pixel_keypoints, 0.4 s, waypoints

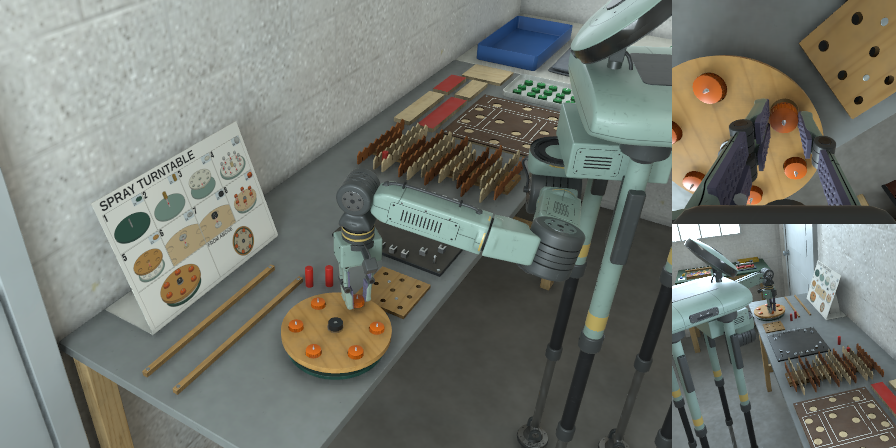R 43 143 1420, 1 82 57, 96 -17 24, 28. Base. Camera 992, -1 -83 -56

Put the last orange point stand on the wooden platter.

R521534502516606504525603499 B500500500
